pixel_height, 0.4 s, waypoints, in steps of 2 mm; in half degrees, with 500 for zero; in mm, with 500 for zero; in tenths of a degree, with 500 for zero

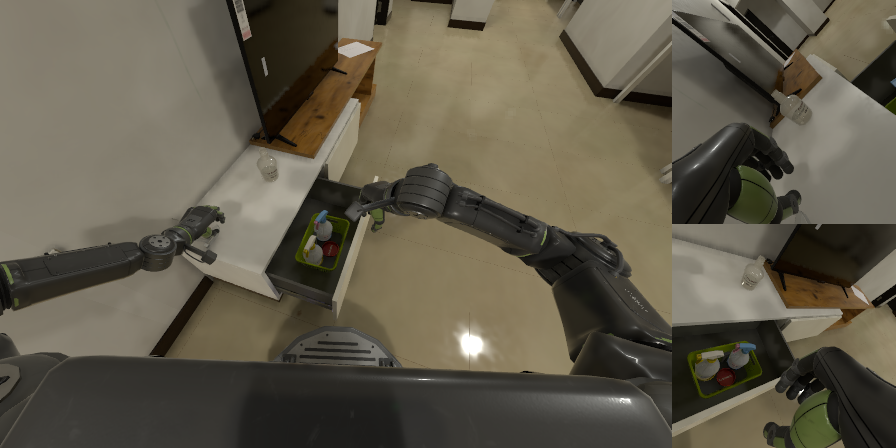R 84 448 323, 0 100 -1, -31 1 95, 34, tips 15 22 125, 21 71 126, 4 71 125, -13 72 121, -27 74 109. L -372 594 402, -8 91 40, -27 37 -89, 20, tips 16 -30 124, 21 -64 125, 4 -66 125, -13 -68 122, -27 -70 109. Base. Camera 1139, 0 82 57, 100 0 0

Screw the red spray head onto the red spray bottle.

R370218345t500500500l500500500 L202224255503509527506t499504501i500497501m500498500r500500500l500500500 B500500500
